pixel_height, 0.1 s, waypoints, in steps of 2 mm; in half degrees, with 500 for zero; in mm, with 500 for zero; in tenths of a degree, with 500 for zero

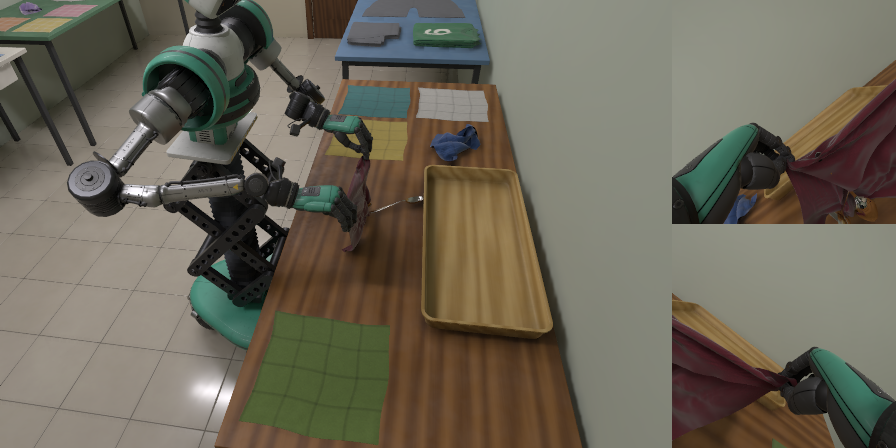R 1 688 793, 52 85 -4, 85 -53 -7, 0, tips 15 55 118, 25 54 125, 4 55 125, -12 49 122, -27 52 109. L 51 689 1072, 48 87 -14, -83 50 25, 0, tips 15 -60 116, 25 -58 126, 4 -52 124, -12 -49 121, -27 -51 110. Base. Camera 1680, -2 66 75, 100 3 0

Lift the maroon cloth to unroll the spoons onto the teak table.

R339222498500500500500t505519487i494480490m501491495r500501500l500500500 L356162488500501500500t505487490i494523490m501508496r500499500l499499500 B501500500
